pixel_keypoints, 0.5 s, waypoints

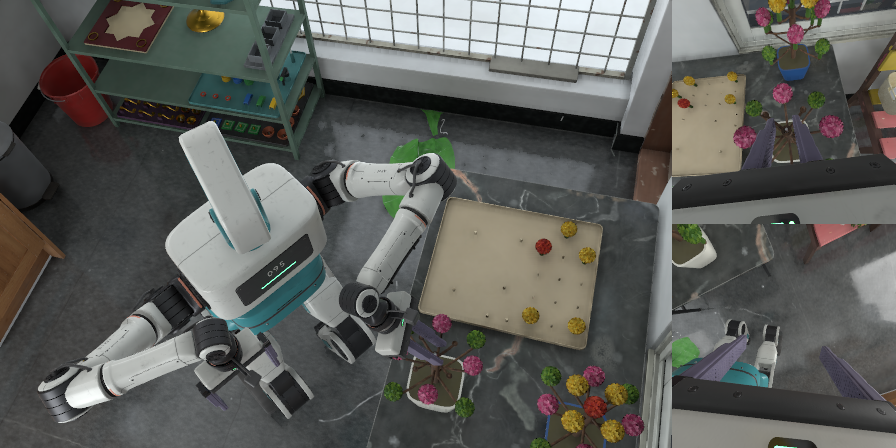R -185 334 1405, 14 50 85, -76 61 -23, 128. L 217 274 1424, 67 49 56, -24 85 -46, 30. Base. Camera 1671, -14 -50 -85

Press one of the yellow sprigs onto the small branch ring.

R397706500 L603614506632673502637628509 B500500500
